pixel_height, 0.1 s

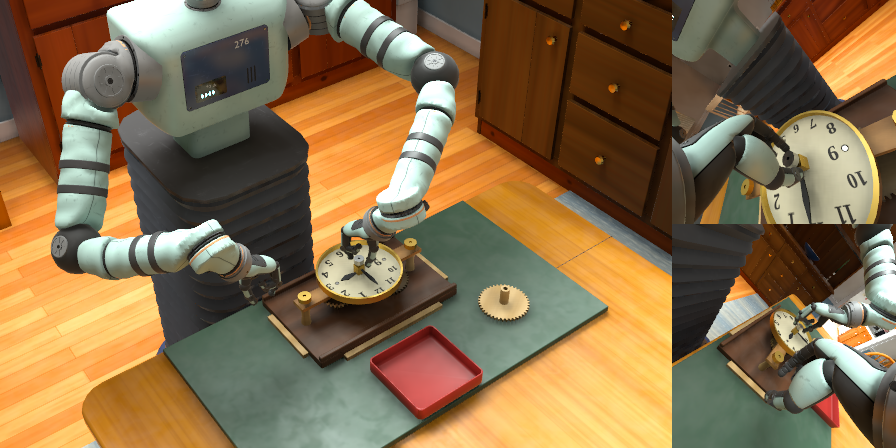R -167 1112 1158, 0 100 0, 82 0 58, 14, tips 13 21 104, 13 58 105, 5 36 62. L 8 1138 1282, -1 100 0, 82 1 -57, 15, tips 13 -20 104, 13 -59 105, 6 -36 62. Base. Camera 1264, -2 63 77, 100 3 0

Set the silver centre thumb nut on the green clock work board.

R262294151500500500499t500500500i500500500m500500500 L358257125500553498501t500499500i500500500m500500500 B500500500
